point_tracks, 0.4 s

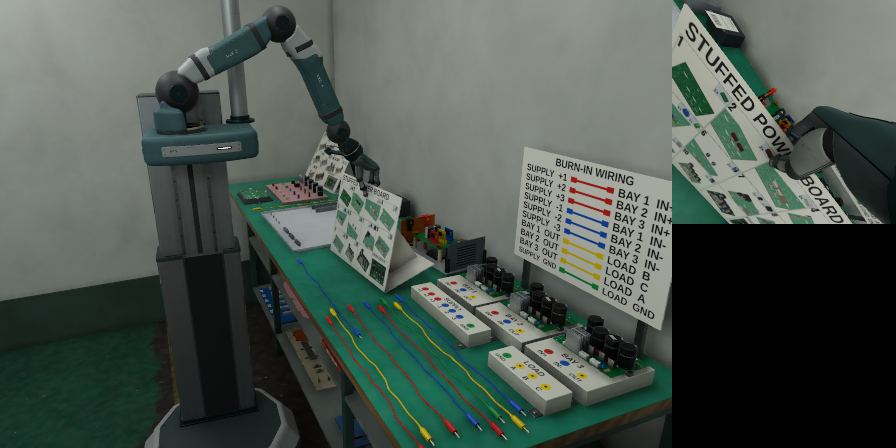R 109 -106 1672, 6 98 19, 85 -15 50, 0, tips 17 38 124, 23 50 125, 6 49 125. Base. Camera 1527, -3 -94 -33
0: (365.8, 155.2, 1.649)
1: (365.0, 191.7, 1.667)
2: (370.0, 191.0, 1.677)
3: (0.017, 0.038, 0.124)
4: (0.023, 0.050, 0.125)
5: (0.006, 0.049, 0.125)
base: (0.000, 0.000, 0.000)

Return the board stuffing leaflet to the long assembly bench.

0: (367.9, 156.9, 1.648)
1: (366.8, 193.4, 1.664)
2: (371.7, 192.8, 1.674)
3: (0.020, 0.062, 0.113)
4: (0.020, 0.037, 0.118)
5: (0.005, 0.038, 0.119)
